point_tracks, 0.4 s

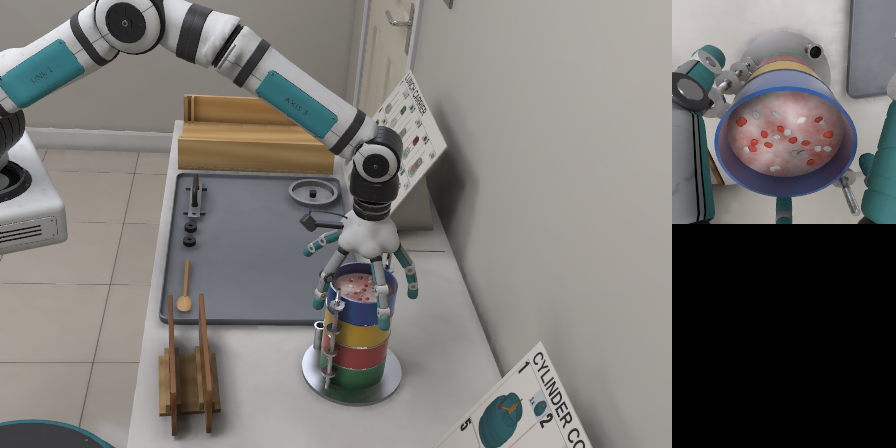R 43 105 1360, -9 84 54, 83 -24 51, 156, tips 0 -85 148, 112 -36 129, 51 70 147, -51 70 147, -109 -35 131. Base. Camera 997, 9 -84 -53
0: (368.2, 226.0, 1.295)
1: (316.5, 300.9, 1.315)
2: (401.6, 271.5, 1.405)
3: (0.000, -0.085, 0.148)
4: (0.112, -0.036, 0.129)
5: (0.051, 0.070, 0.147)
6: (-0.051, 0.070, 0.147)
7: (-0.109, -0.035, 0.131)
base: (0.000, 0.000, 0.000)

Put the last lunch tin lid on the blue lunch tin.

0: (370.7, 207.6, 1.277)
1: (323.1, 282.3, 1.302)
2: (400.1, 256.6, 1.382)
3: (0.000, -0.073, 0.146)
5: (0.046, 0.063, 0.147)
6: (-0.045, 0.062, 0.147)
7: (-0.113, -0.036, 0.129)
